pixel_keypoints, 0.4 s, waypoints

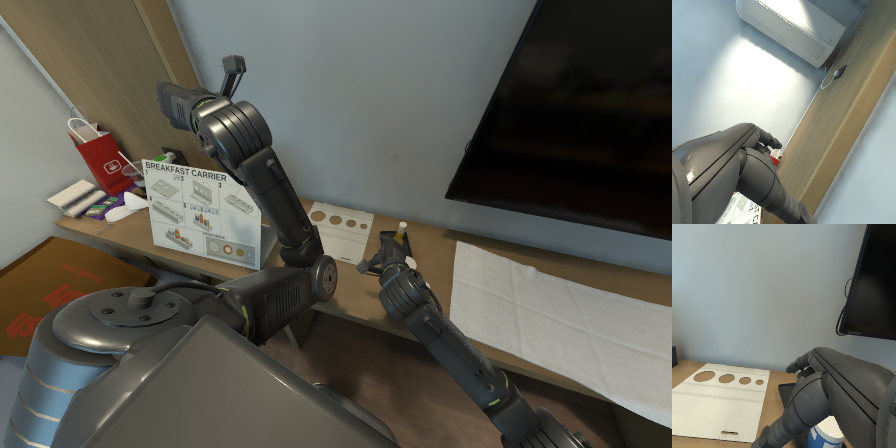R 100 72 595, -38 14 92, 55 -76 34, 60, tips 13 -11 103, 13 88 104, 5 36 63, -9 34 56, -18 32 51. L -255 -237 403, -19 -59 78, 96 6 27, 60, tips 13 11 103, 13 -88 104, 5 -37 62, -8 -33 56, -18 -32 51. Base. Camera 656, 0 -67 -74

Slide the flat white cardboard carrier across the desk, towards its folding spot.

R558550520516569487535537516t500500500i500501500m500500501r500500500l500500500 L332319499385309501331294497t500500500i500499500m500501501r500500500l500500500 B500500500
